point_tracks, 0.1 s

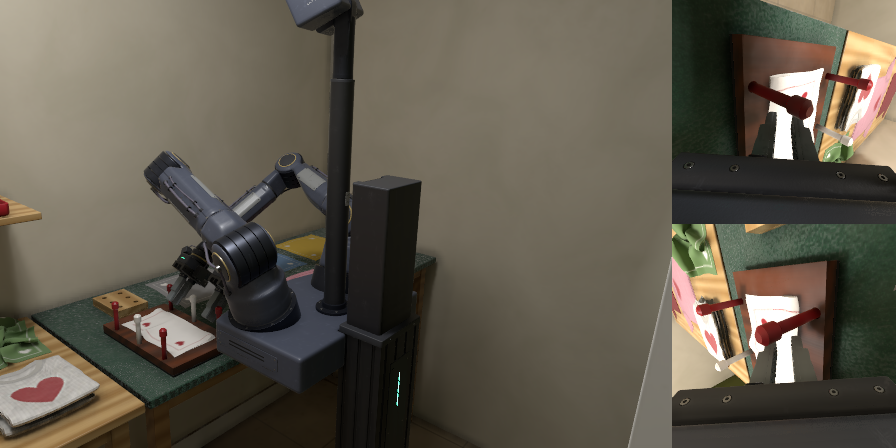R -462 213 1435, -47 81 -35, 41 55 73, 16. L -337 244 1340, -47 81 -35, -42 -55 -73, 16. Base. Camera 680, 4 -96 -27
0: (196.9, 262.5, 1.477)
1: (168.9, 294.9, 1.422)
2: (177.0, 300.5, 1.448)
10: (232.9, 276.1, 1.382)
11: (204.6, 311.5, 1.327)
12: (212.7, 317.1, 1.353)
base: (0.000, 0.000, 0.000)

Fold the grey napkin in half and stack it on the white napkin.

0: (199.2, 258.9, 1.481)
1: (171.4, 291.1, 1.426)
2: (179.4, 296.7, 1.452)
10: (235.3, 272.5, 1.386)
11: (207.2, 307.7, 1.331)
12: (215.2, 313.3, 1.357)
